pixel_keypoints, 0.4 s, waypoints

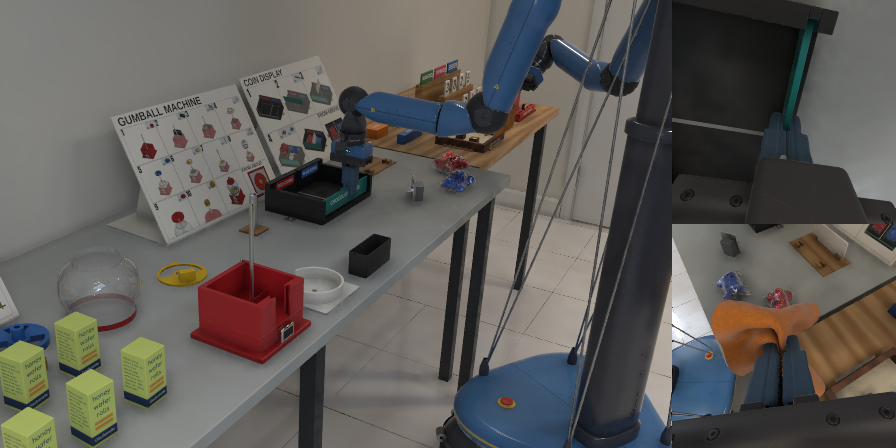R 492 -372 2294, -70 70 -16, -58 -42 69, 7. L 35 -87 1959, -4 92 39, 87 23 -45, 4. Base. Camera 1508, 4 -92 -39

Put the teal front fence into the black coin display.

R692270500667312502663309499 L515378500522450496504443504 B500499500
